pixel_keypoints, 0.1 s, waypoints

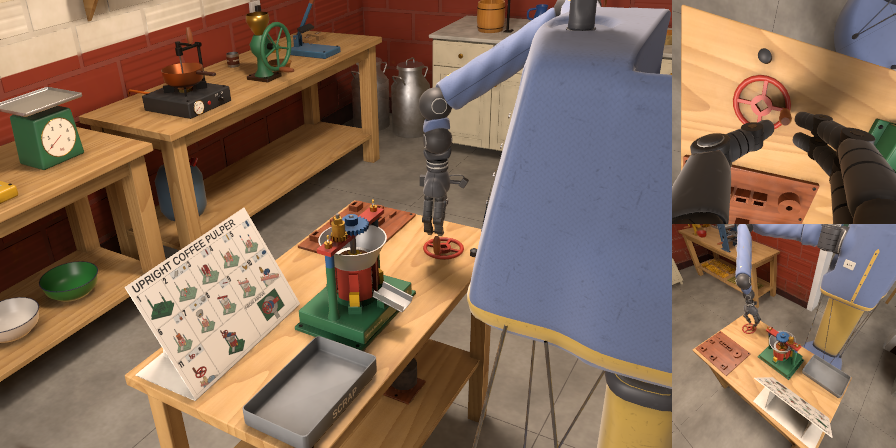R 291 3 1993, 7 88 47, -37 46 -81, 25, tips 0 -24 176, 15 23 178, -15 23 178. Base. Camera 1057, -6 -88 -47

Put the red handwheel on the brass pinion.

R599444500600496499597505502t500500500i500500500m500500500 B500500500
